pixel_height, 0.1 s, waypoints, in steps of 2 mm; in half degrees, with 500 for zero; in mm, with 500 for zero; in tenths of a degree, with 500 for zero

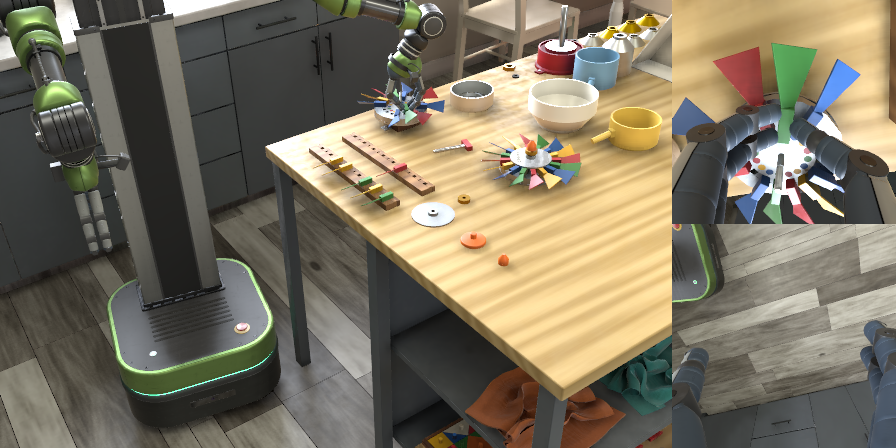R -480 764 1157, 0 100 0, 35 0 -94, 126, tips 0 -75 146, 12 74 147, -12 74 147. L 136 924 1904, 4 100 4, -98 5 -18, 7, tips 0 13 145, 12 -11 147, -12 -11 146. Base. Camera 1810, -3 56 82, 100 6 0

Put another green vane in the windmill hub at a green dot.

R095222523500500500500 L405105440500500500493t500491497i500508497m500506498 B500500499
